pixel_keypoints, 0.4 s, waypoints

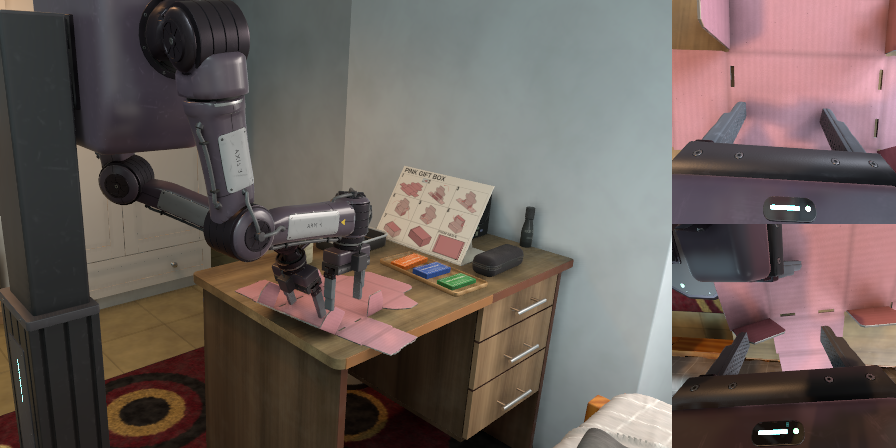R 17 166 1287, -6 97 25, 64 -16 75, 87. L -71 195 1393, 21 82 54, 74 22 -63, 90. Base. Camera 610, 4 -96 -29

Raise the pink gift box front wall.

R518538519501621525528603519 L456563501483632501454611499 B500500500
